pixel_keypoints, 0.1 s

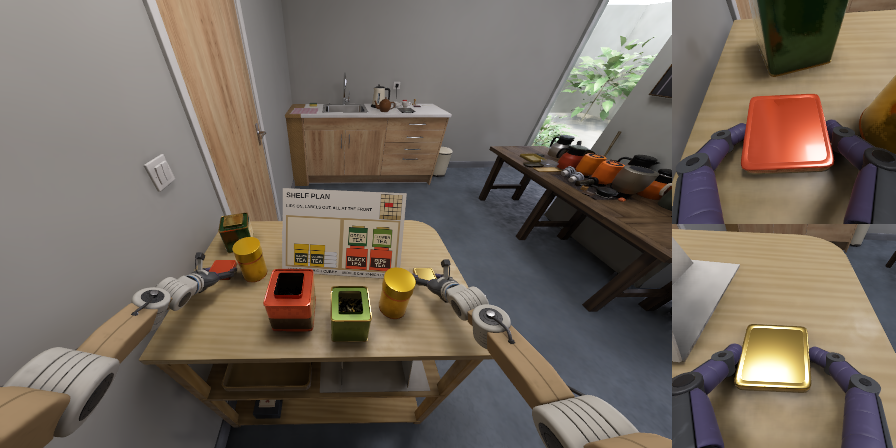R 326 184 789, -1 -5 100, 100 0 1, 65, tips 0 -50 146, 0 32 147. L -417 166 809, 0 -5 100, 100 1 0, 75, tips 0 48 146, 0 -44 146. Base. Head 0 38. Camera 1495, 0 -79 -62

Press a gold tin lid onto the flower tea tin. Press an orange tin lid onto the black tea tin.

R608592499581576499601576499t500533495i500458482 L365582499396567499373567499t500468495i500543488 B500500500
